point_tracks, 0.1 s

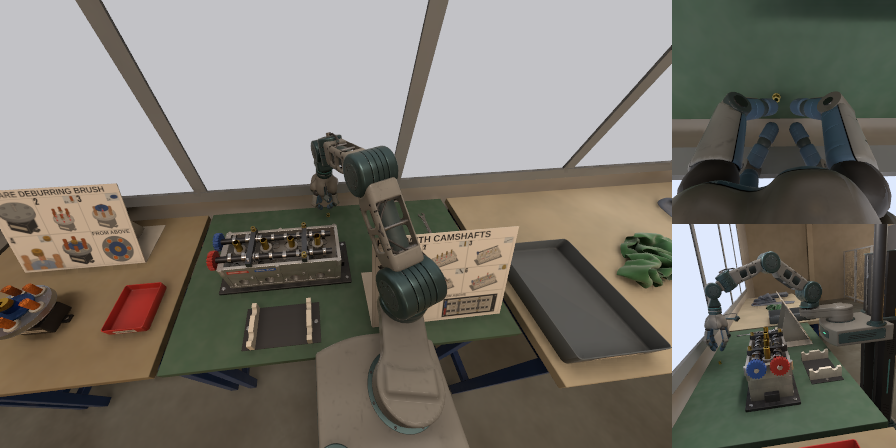R -48 -89 939, -3 58 81, -78 -52 35, 30, tips 0 -24 158, 25 0 157, 0 24 157, -24 0 158. Base. Head -6 49. Camera 743, 0 -66 -75
0: (323.3, 180.7, 0.841)
1: (328.2, 204.7, 0.930)
2: (319.2, 198.9, 0.947)
3: (0.000, -0.024, 0.158)
4: (0.025, 0.000, 0.157)
5: (0.000, 0.024, 0.157)
6: (-0.024, 0.000, 0.158)
base: (0.000, 0.000, 0.000)
head: (-0.102, 0.850)

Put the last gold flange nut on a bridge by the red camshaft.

0: (325.6, 179.9, 0.858)
1: (331.1, 204.4, 0.942)
2: (321.4, 199.7, 0.959)
5: (0.000, 0.025, 0.157)
6: (-0.025, 0.000, 0.158)
head: (-0.104, 0.850)
